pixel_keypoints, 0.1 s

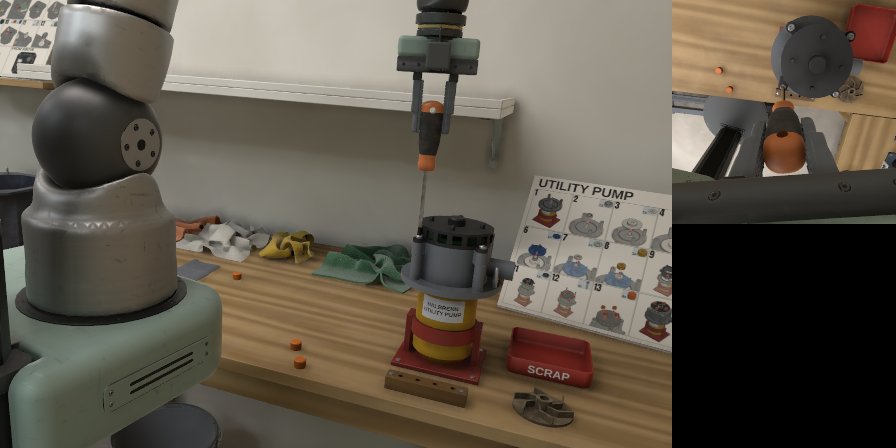R 138 -145 832, -6 97 25, 99 9 -12, 31. Base. Camera 448, 7 -97 -25

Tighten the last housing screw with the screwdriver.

R602226501582352511607357489 B500500500
